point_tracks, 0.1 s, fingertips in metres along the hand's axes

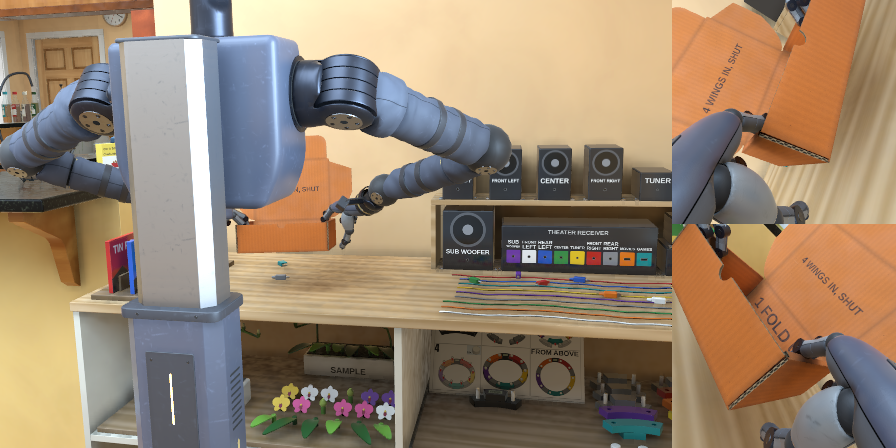R 3 36 1755, -18 84 52, -58 -51 63, 52, tips 15 23 124, 28 83 125, 12 97 125, -10 40 66, -21 39 59. L -270 45 1768, 12 76 64, -78 47 -41, 60, tips 15 -21 124, 28 -90 125, 12 -102 125, -10 -40 66, -22 -39 60. Base. Camera 479, -3 -98 -17
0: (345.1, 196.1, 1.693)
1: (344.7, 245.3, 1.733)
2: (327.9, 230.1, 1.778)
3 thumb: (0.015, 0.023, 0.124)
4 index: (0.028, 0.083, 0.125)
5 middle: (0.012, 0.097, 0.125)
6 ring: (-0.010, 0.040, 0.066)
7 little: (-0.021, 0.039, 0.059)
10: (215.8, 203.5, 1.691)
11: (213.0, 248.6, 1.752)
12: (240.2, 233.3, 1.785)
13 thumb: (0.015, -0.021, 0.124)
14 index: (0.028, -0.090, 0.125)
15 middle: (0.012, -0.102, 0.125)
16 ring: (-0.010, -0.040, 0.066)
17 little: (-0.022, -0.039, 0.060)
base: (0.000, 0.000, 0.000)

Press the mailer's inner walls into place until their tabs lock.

0: (365.4, 185.4, 1.716)
1: (363.9, 234.5, 1.745)
2: (354.5, 225.9, 1.786)
3 thumb: (0.016, 0.034, 0.121)
4 index: (0.023, 0.066, 0.124)
5 middle: (0.006, 0.078, 0.124)
6 ring: (-0.010, 0.040, 0.063)
7 little: (-0.021, 0.039, 0.057)
10: (206.5, 196.8, 1.709)
11: (208.4, 240.4, 1.766)
12: (218.4, 233.1, 1.790)
13 thumb: (0.017, -0.043, 0.118)
14 index: (0.023, -0.065, 0.123)
15 middle: (0.006, -0.067, 0.122)
16 ring: (-0.010, -0.040, 0.063)
17 little: (-0.020, -0.039, 0.057)
